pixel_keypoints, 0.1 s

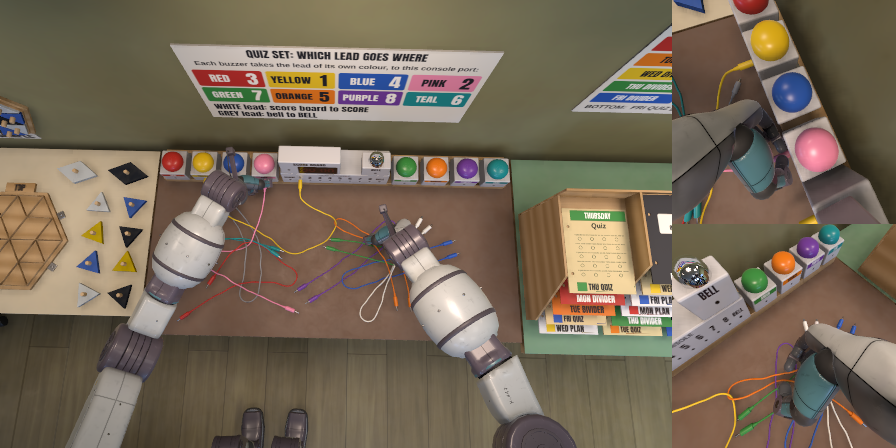R 112 34 1165, -58 14 80, 76 -26 59, 10, tips 24 37 133, 26 80 136, 9 54 92. L -215 -120 1244, 67 -12 73, 73 -8 -68, 0, tips 23 -43 134, 27 -70 137, 9 -56 78. Base. Camera 1236, 1 -22 -98

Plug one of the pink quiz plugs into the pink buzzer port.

R568508500533519498543513502t500500500m500500500 L396443500432439497426441502t500502500i500500499m500500500 B500500500
